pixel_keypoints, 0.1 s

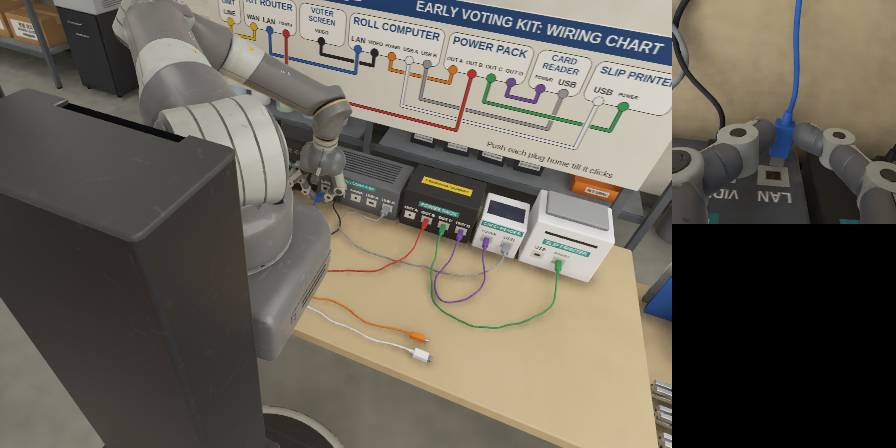R -47 -80 1177, -12 65 75, -96 -27 9, 11, tips 0 -18 175, 30 100 175, 0 16 177, -30 99 175. Base. Camera 775, 6 -75 -66

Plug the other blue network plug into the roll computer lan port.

R487403504486454504480452503t500510496i500500500m500484494r500500500 B500500500
